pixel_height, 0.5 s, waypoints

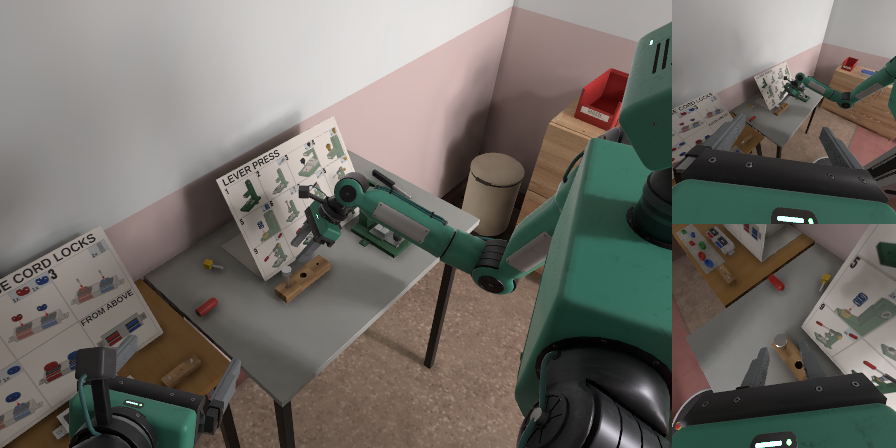R -85 937 923, -61 77 -18, -29 0 96, 44. L -169 512 332, 14 39 91, 98 10 -19, 110. Base. Camera 1081, 0 68 74, 100 -1 0

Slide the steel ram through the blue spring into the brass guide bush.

R296251139500499500500 L180358570500500500500 B500500500
